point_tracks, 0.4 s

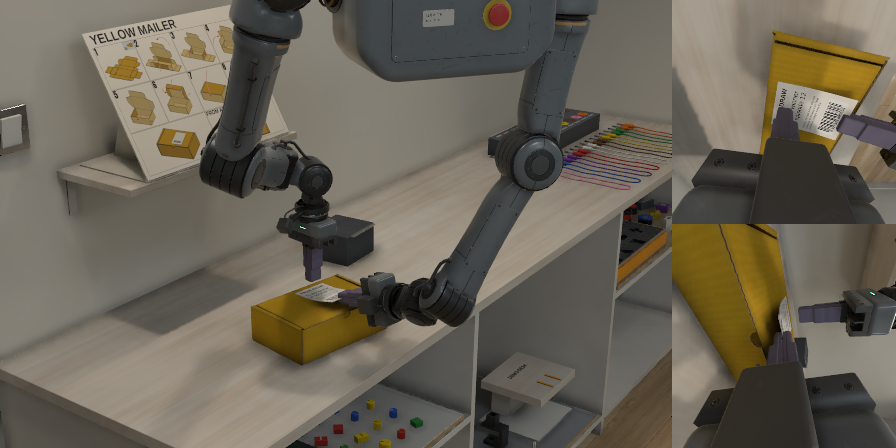R 22 144 2100, -66 -1 75, -18 -97 -17, 0. L -46 102 2161, 1 94 35, 68 25 -68, 0. Base. Camera 969, -1 -94 -35
0: (388.7, 299.4, 2.010)
1: (347.2, 300.7, 2.102)
2: (345.3, 290.9, 2.098)
10: (311.3, 217.6, 2.119)
11: (315.5, 274.5, 2.154)
12: (308.9, 271.7, 2.168)
base: (0.000, 0.000, 0.000)

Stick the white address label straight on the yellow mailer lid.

0: (388.5, 299.3, 2.009)
1: (347.6, 304.1, 2.101)
2: (344.5, 287.5, 2.096)
10: (311.2, 231.0, 2.128)
11: (315.5, 287.3, 2.164)
12: (308.9, 284.5, 2.178)
